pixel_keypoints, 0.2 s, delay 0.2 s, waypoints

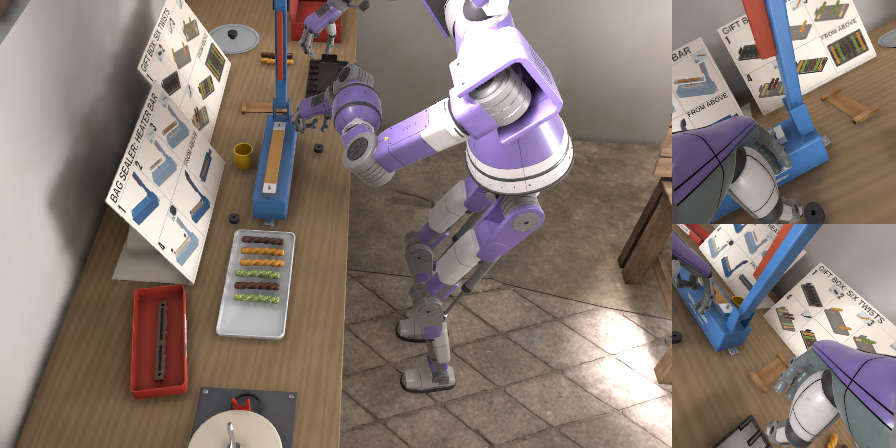R -48 -498 1965, -4 68 73, -92 26 -28, 34, tips 16 22 124, 24 71 125, 6 71 125, -10 40 66. L -62 -262 1846, -3 55 83, 100 6 0, 40, tips 15 -19 125, 24 -74 126, 6 -74 126, -10 -40 66. Base. Camera 2032, 4 -68 -74

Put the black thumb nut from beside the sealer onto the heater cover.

R483185500492238501472244499t500499500i500499500m500500500r500500500 L480323509490369508469367508t500500500i500500500m500500500r500499499 B501500500
